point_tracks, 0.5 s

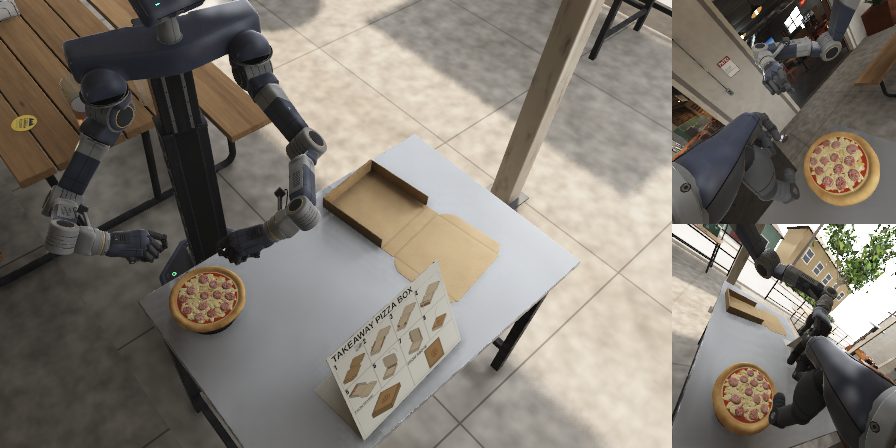R -479 81 1508, 31 51 80, 92 -39 -11, 31, tips 16 16 107, 16 78 108, 6 44 74, -10 40 66, -22 40 60. L -264 88 1512, -38 64 67, 89 5 45, 30, tips 16 -16 107, 16 -78 107, 6 -44 74, -10 -40 66, -21 -39 60. Base. Camera 2389, 4 -62 -79
0: (125.2, 231.1, 1.412)
1: (144.2, 257.6, 1.511)
2: (161.2, 250.3, 1.506)
3: (0.016, 0.016, 0.107)
4: (0.016, 0.078, 0.108)
5: (0.006, 0.044, 0.074)
6: (-0.010, 0.040, 0.066)
7: (-0.022, 0.040, 0.060)
10: (247.4, 227.6, 1.431)
11: (243.9, 256.6, 1.523)
12: (225.6, 256.1, 1.500)
13: (0.016, -0.016, 0.107)
14: (0.016, -0.078, 0.107)
15: (0.006, -0.044, 0.074)
16: (-0.010, -0.040, 0.066)
17: (-0.021, -0.039, 0.060)
base: (0.000, 0.000, 0.000)

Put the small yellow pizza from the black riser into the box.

0: (130.8, 243.6, 1.454)
1: (149.0, 268.5, 1.553)
2: (165.3, 261.5, 1.547)
4: (0.015, 0.078, 0.108)
6: (-0.010, 0.041, 0.066)
7: (-0.021, 0.039, 0.060)
10: (249.7, 240.4, 1.473)
11: (246.1, 267.9, 1.564)
12: (228.3, 267.5, 1.542)
14: (0.016, -0.077, 0.107)
15: (0.006, -0.044, 0.075)
17: (-0.022, -0.039, 0.059)
